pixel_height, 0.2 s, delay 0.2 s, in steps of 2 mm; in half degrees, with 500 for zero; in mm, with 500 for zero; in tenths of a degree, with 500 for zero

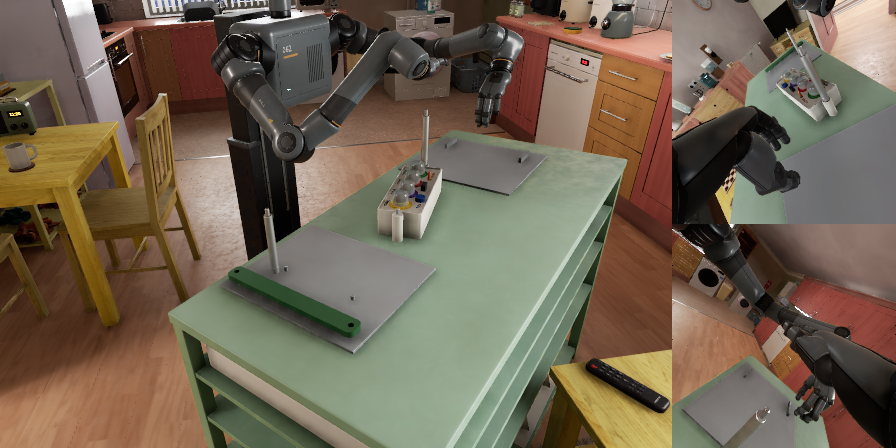R 228 358 1353, 21 88 42, 39 -47 79, 29, tips 60 102 75, 33 143 96, 6 152 103, -22 143 98. L 418 462 1402, 0 100 0, 49 0 87, 43, tips 16 -17 124, 26 -76 125, 6 -76 124, -13 -40 66. Base. Camera 1512, -3 49 87, 100 5 0

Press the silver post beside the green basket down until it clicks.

R423104557501500501499t498501500i500500500m500501499r500501499 L484118525500500500501t500500500i500500500r500500499 B500500500
